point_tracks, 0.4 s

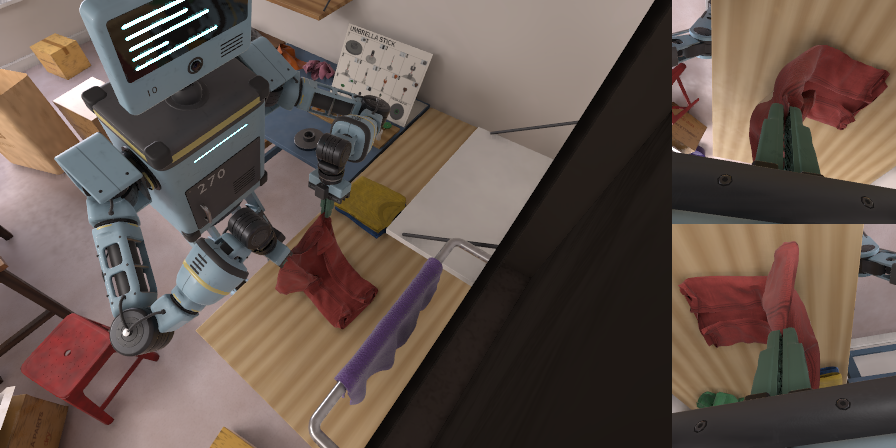R -147 94 989, 20 40 89, -79 -47 39, 1. L -28 -35 1077, -11 73 67, 80 47 -38, 4. Base. Camera 1854, -4 -58 -81
0: (263.5, 242.0, 0.882)
1: (283.0, 260.2, 0.985)
2: (277.1, 256.1, 0.993)
10: (329.4, 177.3, 0.997)
11: (328.5, 212.8, 1.073)
12: (322.0, 209.1, 1.082)
base: (0.000, 0.000, 0.000)

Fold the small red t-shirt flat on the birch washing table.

0: (264.9, 243.4, 0.882)
1: (284.5, 261.4, 0.985)
2: (279.0, 257.6, 0.993)
10: (330.7, 178.6, 0.997)
11: (329.5, 214.2, 1.073)
12: (323.6, 210.8, 1.081)
